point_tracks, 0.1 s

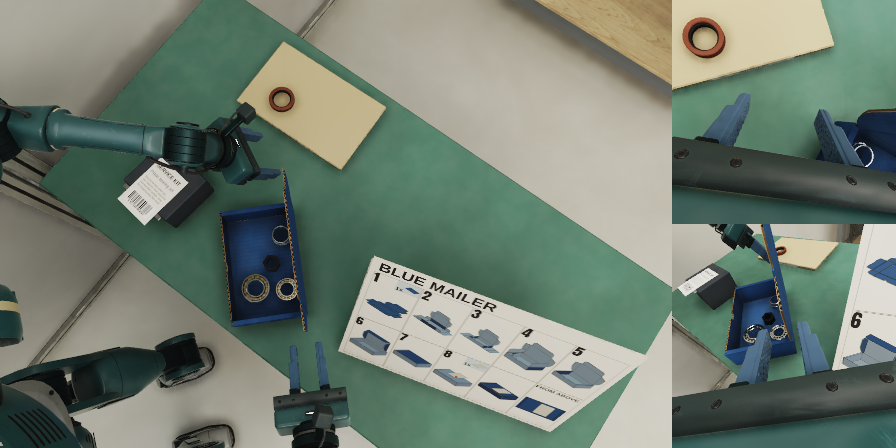R -48 210 872, -12 -79 60, 99 -13 3, 30. L -137 -132 1025, 48 -4 88, 44 88 -20, 72. Base. Camera 1058, 0 -22 -98
0: (312.7, 426.4, 0.799)
1: (290.3, 353.7, 0.871)
2: (321.0, 349.4, 0.872)
10: (221.9, 149.1, 0.919)
11: (273.4, 174.9, 1.015)
12: (253.6, 134.0, 1.034)
base: (0.000, 0.000, 0.000)

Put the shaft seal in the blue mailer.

0: (313.0, 426.3, 0.800)
1: (290.6, 353.6, 0.871)
2: (321.2, 349.3, 0.873)
10: (227.6, 124.0, 0.931)
11: (279.0, 147.6, 1.029)
12: (255.3, 109.6, 1.046)
